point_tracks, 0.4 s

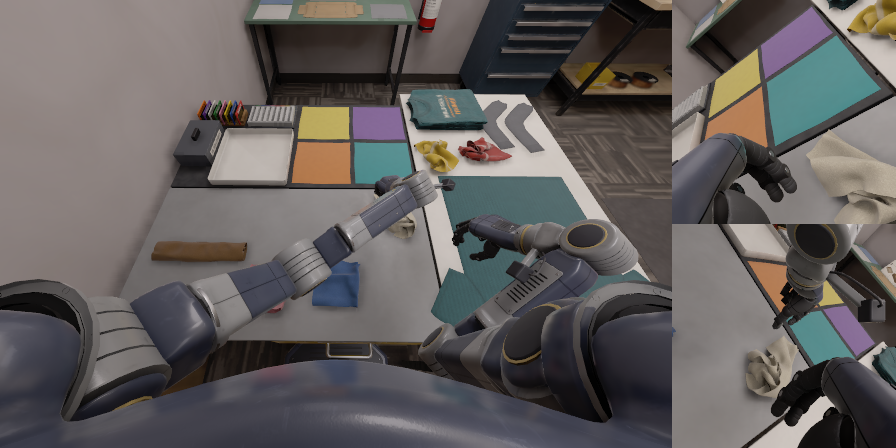R 326 60 575, 0 50 87, -50 -75 43, 31, tips 15 24 124, 24 70 125, 6 70 125, -10 40 66, -21 39 59. L 174 -71 743, 0 50 87, 17 85 -49, 31, tips 15 -24 124, 24 -70 125, 6 -70 125, -10 -40 66, -22 -39 60. Base. Head 0 60. Camera 1521, 0 -50 -87
0: (494.7, 223.1, 0.471)
1: (473.7, 255.6, 0.564)
2: (458.3, 239.2, 0.586)
3: (0.015, 0.024, 0.124)
4: (0.024, 0.070, 0.125)
5: (0.006, 0.070, 0.125)
6: (-0.010, 0.040, 0.066)
7: (-0.021, 0.039, 0.059)
10: (397.9, 175.6, 0.639)
11: (391.5, 207.4, 0.730)
12: (386.9, 194.6, 0.756)
13: (0.015, -0.024, 0.124)
14: (0.024, -0.070, 0.125)
15: (0.006, -0.070, 0.125)
16: (-0.010, -0.040, 0.066)
17: (-0.022, -0.039, 0.060)
base: (0.000, 0.000, 0.000)
head: (0.002, 1.047)

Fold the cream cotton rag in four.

0: (482.8, 232.7, 0.509)
1: (464.9, 261.6, 0.602)
2: (450.8, 246.0, 0.624)
3: (0.015, 0.023, 0.124)
10: (394.5, 185.7, 0.678)
11: (388.7, 214.7, 0.769)
12: (384.5, 202.3, 0.794)
17: (-0.021, -0.039, 0.059)
head: (0.004, 1.047)
